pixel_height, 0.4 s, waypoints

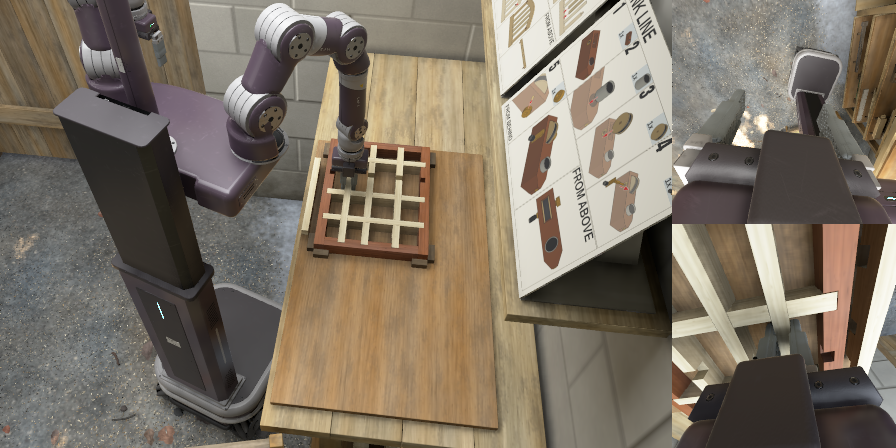R 60 1256 1144, 0 100 -1, -99 0 11, 17. L -495 1001 1378, 0 100 1, 90 0 -44, 94. Base. Camera 1302, 2 78 62, 100 -2 0

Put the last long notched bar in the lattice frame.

R348184044500500499510 L145054301500500500500 B500500500
